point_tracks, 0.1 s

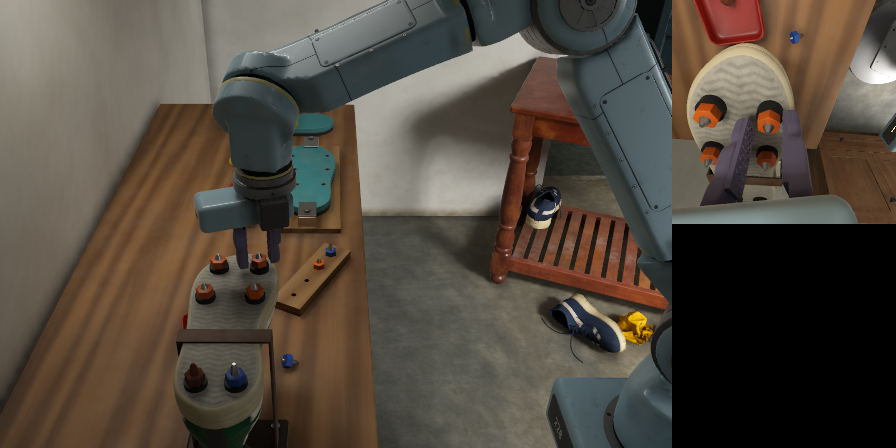R -80 33 806, -1 83 55, 94 -17 28, 26. Camera 681, 1 -83 -55
0: (262.7, 161.6, 0.740)
1: (248.7, 254.6, 0.800)
2: (286.1, 247.4, 0.813)

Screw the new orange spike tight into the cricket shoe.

0: (260.3, 159.7, 0.744)
1: (250.2, 256.5, 0.797)
2: (280.0, 241.3, 0.824)
